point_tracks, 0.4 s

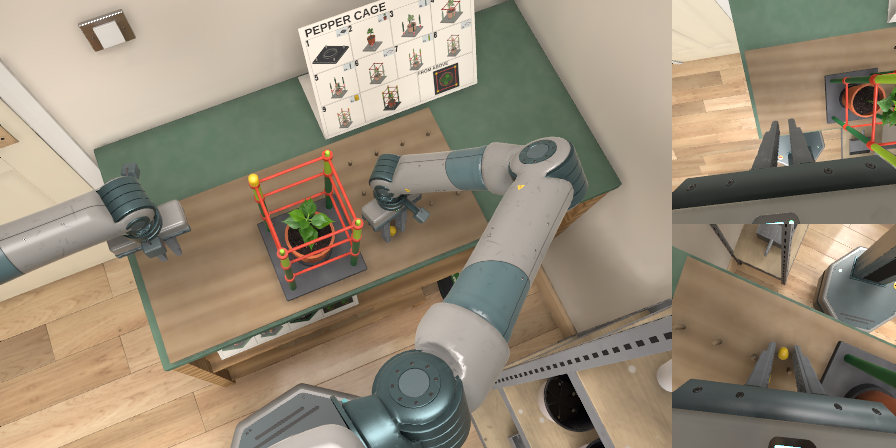R 134 17 1465, 10 43 90, -80 57 -19, 32. L -315 51 1182, 0 30 95, 92 -37 12, 18. Base. Camera 1428, 0 -30 -95
0: (390.9, 206.8, 1.358)
1: (400.8, 223.8, 1.470)
2: (383.4, 236.7, 1.460)
10: (150.3, 231.6, 1.067)
11: (177.7, 246.4, 1.184)
12: (158.7, 253.8, 1.180)
base: (0.000, 0.000, 0.000)

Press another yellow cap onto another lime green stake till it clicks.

0: (390.6, 206.9, 1.357)
1: (395.2, 227.5, 1.467)
2: (388.4, 232.5, 1.463)
10: (150.3, 231.5, 1.067)
11: (177.7, 246.3, 1.184)
12: (158.7, 253.7, 1.180)
